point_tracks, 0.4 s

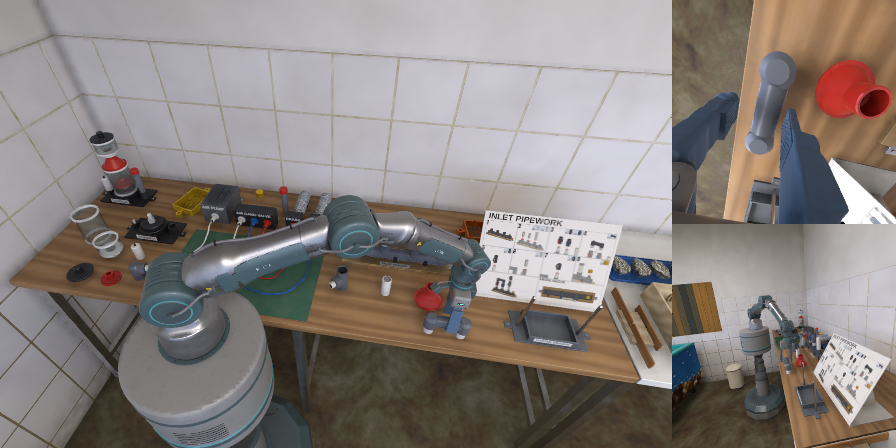R 351 272 1114, -2 74 68, 18 -66 73, 55. Base. Camera 1031, 1 -74 -68
0: (458.2, 287.1, 1.032)
1: (449.2, 321.4, 1.086)
2: (448.1, 301.1, 1.141)
base: (0.000, 0.000, 0.000)

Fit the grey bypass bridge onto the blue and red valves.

0: (455.8, 294.4, 1.052)
1: (446.9, 325.9, 1.111)
2: (446.0, 309.2, 1.156)
